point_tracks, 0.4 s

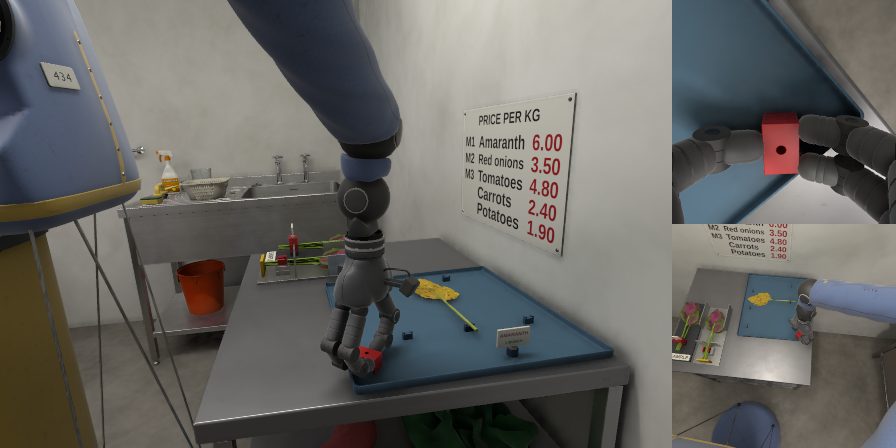R 50 219 588, 4 98 20, -64 18 -75, 22, tips 0 -25 158, 15 18 160, -15 21 159. Base. Camera 368, -6 -97 -23
0: (364.5, 288.9, 0.564)
1: (373.4, 353.7, 0.604)
2: (358.2, 365.7, 0.573)
3: (0.000, -0.025, 0.158)
4: (0.015, 0.018, 0.160)
5: (-0.015, 0.021, 0.159)
base: (0.000, 0.000, 0.000)

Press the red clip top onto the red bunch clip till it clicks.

0: (364.5, 286.8, 0.563)
1: (370.9, 353.9, 0.597)
2: (361.2, 361.5, 0.577)
3: (0.000, -0.020, 0.156)
4: (0.015, 0.014, 0.159)
5: (-0.015, 0.019, 0.159)
